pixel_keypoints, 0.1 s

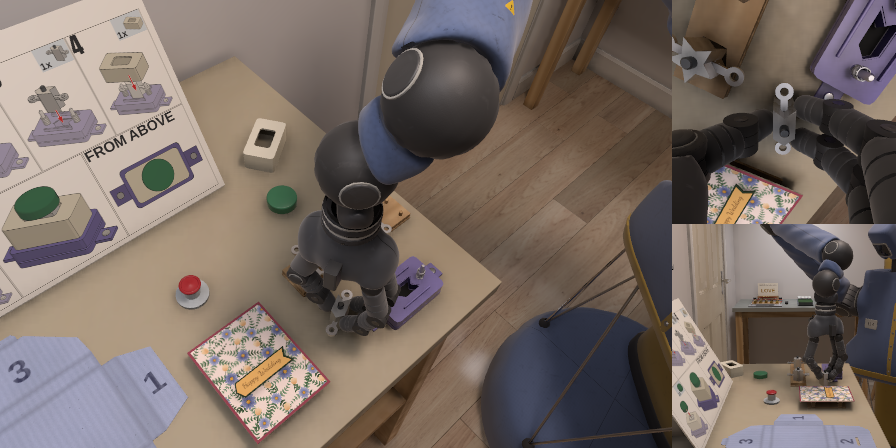R 6 102 697, -5 59 81, 92 35 -20, 13, tips 0 -19 176, 15 17 178, -15 16 178. Base. Camera 665, 6 -59 -81

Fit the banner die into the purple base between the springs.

R511532479497606480512616484t500507497i500494498m500494497 B500500500
